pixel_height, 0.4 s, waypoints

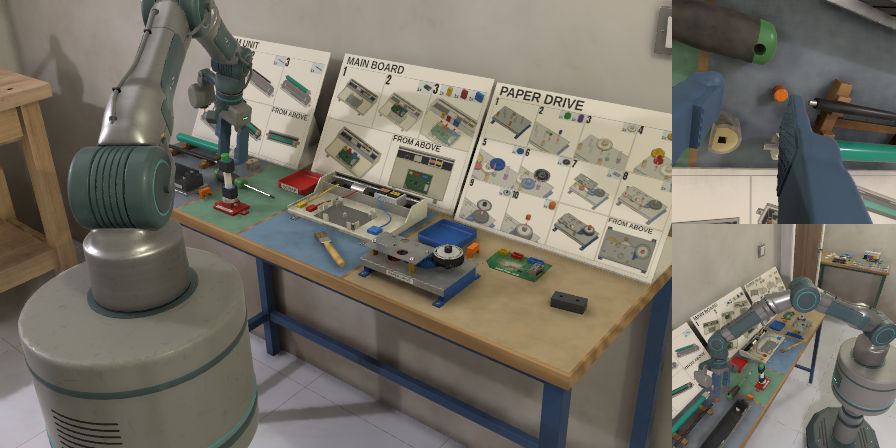R -313 680 1753, -20 96 19, -72 -28 64, 45. Base. Camera 741, -3 46 89, 100 6 0

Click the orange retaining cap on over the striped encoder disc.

R223153049500500500482 B500500500
